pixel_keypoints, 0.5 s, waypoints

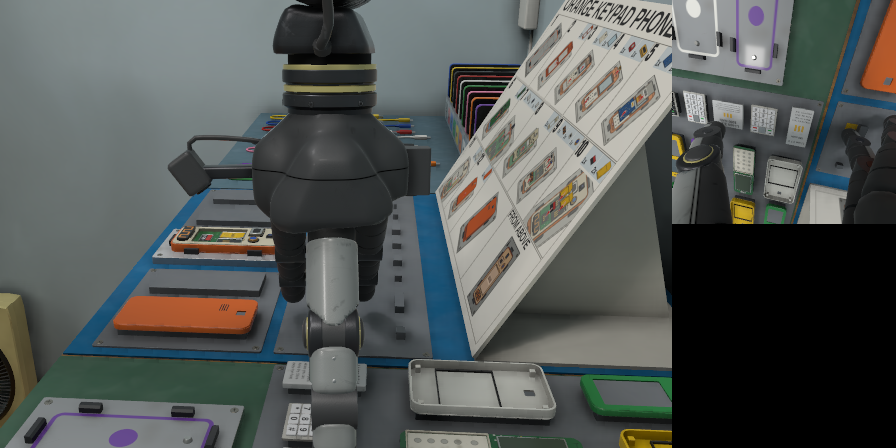R -3 97 480, 0 97 24, -3 -24 97, 152, tips 0 -93 176, 30 125 157, 0 91 178, -30 125 157. Camera 293, 0 -94 -35

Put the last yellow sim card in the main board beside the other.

R526455501535802500519639500t500500500i500500500m500500501r500500500
